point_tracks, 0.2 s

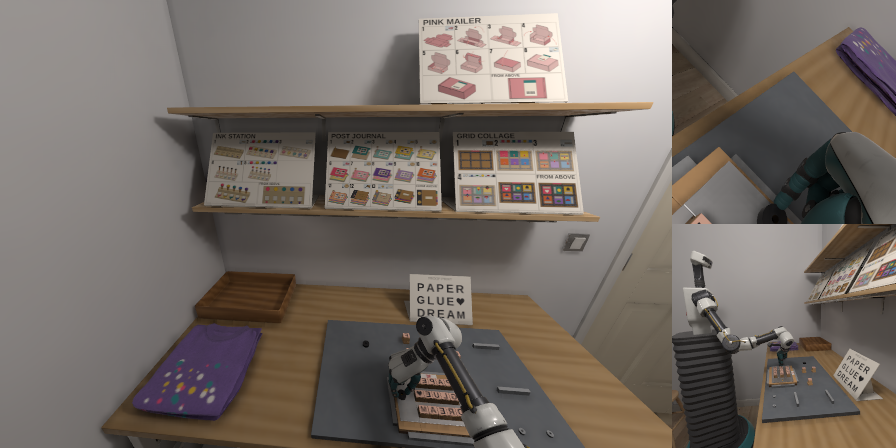R 191 489 653, 0 93 37, -99 5 -13, 9, tips 14 29 124, 15 63 126, 6 44 69, -10 41 61, -21 40 55. Base. Camera 757, 0 -93 -37
0: (405.4, 362.1, 0.608)
1: (405.4, 390.3, 0.654)
2: (395.9, 391.7, 0.651)
3: (0.014, 0.029, 0.124)
4: (0.015, 0.063, 0.126)
5: (0.006, 0.044, 0.069)
6: (-0.010, 0.041, 0.061)
7: (-0.021, 0.040, 0.055)
base: (0.000, 0.000, 0.000)

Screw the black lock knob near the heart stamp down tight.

0: (406.0, 362.7, 0.608)
1: (404.7, 392.8, 0.649)
2: (397.6, 390.4, 0.655)
3: (0.017, 0.043, 0.120)
4: (0.017, 0.048, 0.121)
5: (0.006, 0.044, 0.067)
6: (-0.010, 0.041, 0.058)
7: (-0.021, 0.040, 0.053)
